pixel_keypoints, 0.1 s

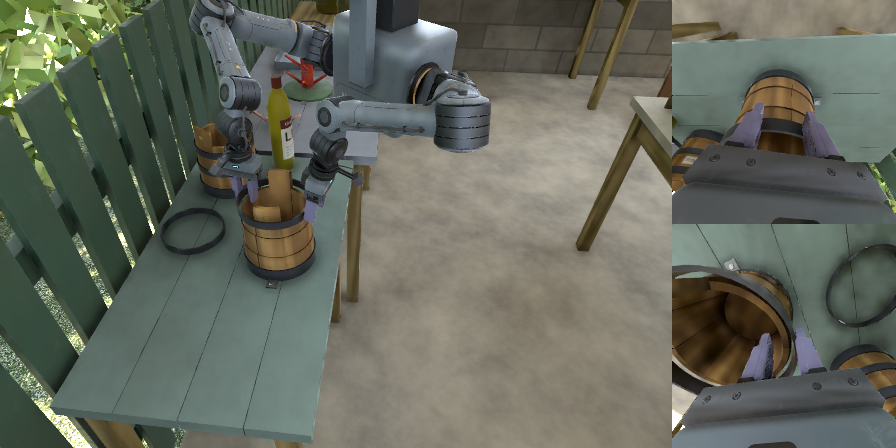R -241 -79 1255, 2 75 66, -95 -20 25, 33. L -57 -38 1207, -19 69 70, -33 63 -71, 55. Base. Camera 970, -1 -75 -66

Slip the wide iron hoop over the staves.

R407411512421467512407463510 L484435513471497515480474510 B500500500
